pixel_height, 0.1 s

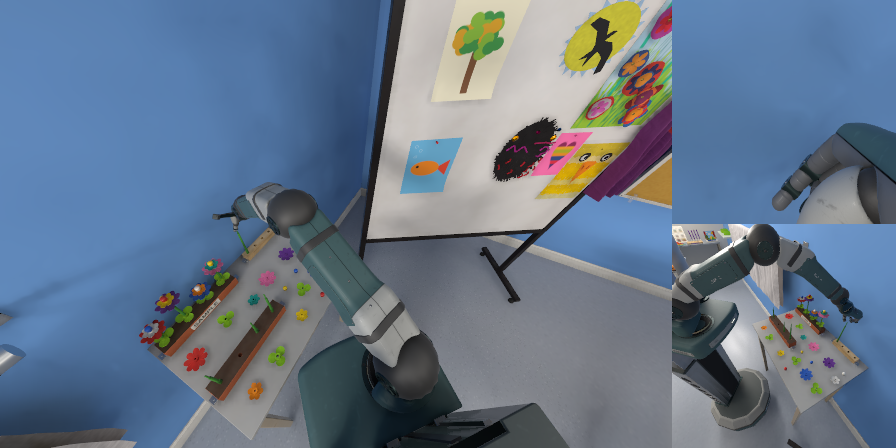R -414 688 614, -36 93 -11, -30 0 96, 11, tips 15 28 124, 15 66 126, 6 44 74. Base. Camera 911, 0 74 67, 100 0 0

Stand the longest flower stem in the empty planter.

R235227208500500500499t500500500i500500500m500500500 B500500500
